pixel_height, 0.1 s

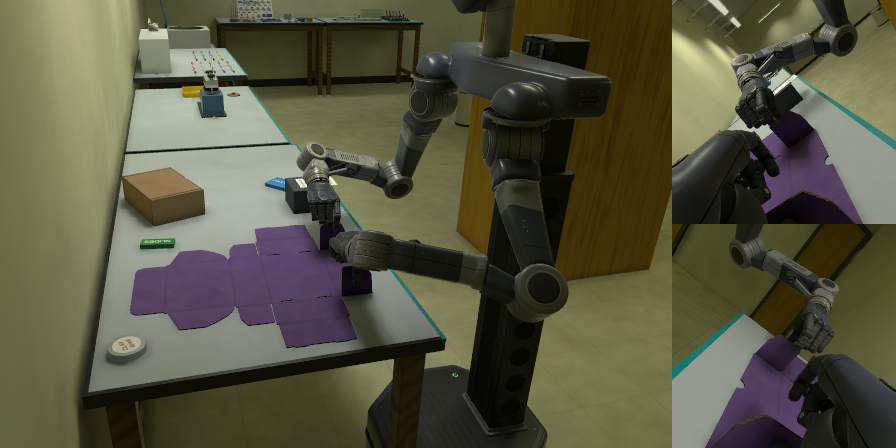R 5 619 1309, 10 91 -40, 22 -42 -88, 26, tips 15 19 106, 16 77 107, 6 44 74, -10 40 66, -21 39 59. L 49 619 1130, -10 91 41, 22 42 -88, 26, tips 15 -19 106, 16 -77 107, 6 -43 75, -10 -40 66, -21 -39 59. Base. Camera 677, 1 41 91, 100 -2 0

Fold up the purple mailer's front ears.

R334240049493500498504t501496501m500500500r500500501l500500500 L347265050507500502504t500505501m500499500r500500500l500500501 B500500500
